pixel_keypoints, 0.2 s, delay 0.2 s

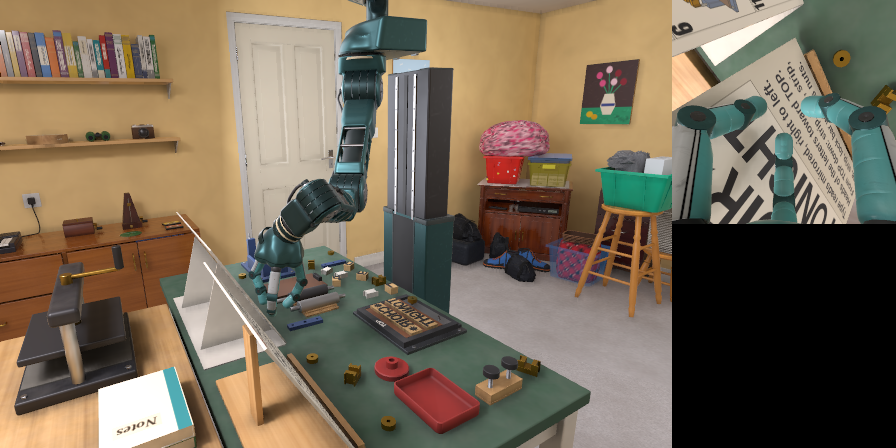R -124 160 832, -14 95 29, 85 27 -45, 37, tips 0 -27 152, 23 13 152, -23 14 153. Base. Camera 526, -3 -97 -26

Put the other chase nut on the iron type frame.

R406466453390547458410559463t500500500i500500500m500500500 B500500500
